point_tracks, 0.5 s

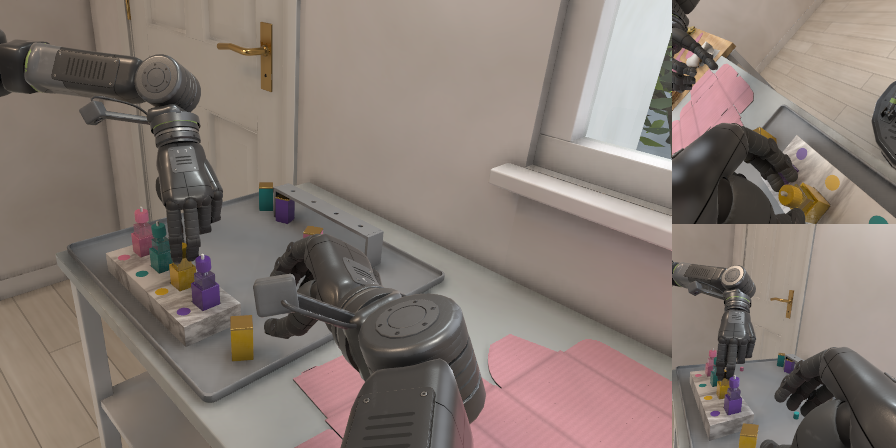R -56 76 551, -58 40 71, 13 -82 56, 36, tips 15 21 124, 21 72 125, 4 72 125, -12 73 122, -28 75 109. L -213 31 764, -6 89 45, -41 -43 80, 23, tips 15 -28 124, 24 -66 125, 6 -65 125, -10 -42 58, -22 -40 52. Base. Camera 472, 5 -90 -44
0: (351.5, 256.5, 0.465)
1: (273.7, 325.5, 0.535)
2: (284.0, 274.3, 0.567)
3: (0.015, 0.021, 0.124)
4: (0.021, 0.072, 0.125)
5: (0.004, 0.072, 0.125)
6: (-0.012, 0.073, 0.122)
7: (-0.028, 0.075, 0.109)
10: (173.9, 163.3, 0.711)
11: (177.2, 238.4, 0.781)
12: (183.0, 252.8, 0.747)
13: (0.015, -0.028, 0.124)
14: (0.024, -0.066, 0.125)
15: (0.006, -0.065, 0.125)
16: (-0.010, -0.042, 0.058)
17: (-0.022, -0.040, 0.052)
base: (0.000, 0.000, 0.000)

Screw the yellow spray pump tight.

0: (351.4, 256.2, 0.465)
1: (273.6, 325.3, 0.535)
2: (284.0, 274.0, 0.566)
3: (0.015, 0.021, 0.125)
4: (0.021, 0.072, 0.126)
7: (-0.027, 0.075, 0.109)
10: (173.1, 162.7, 0.711)
11: (165.6, 242.1, 0.769)
12: (194.6, 247.8, 0.759)
13: (0.015, -0.027, 0.124)
14: (0.024, -0.067, 0.125)
15: (0.007, -0.066, 0.125)
16: (-0.010, -0.041, 0.065)
17: (-0.021, -0.039, 0.058)
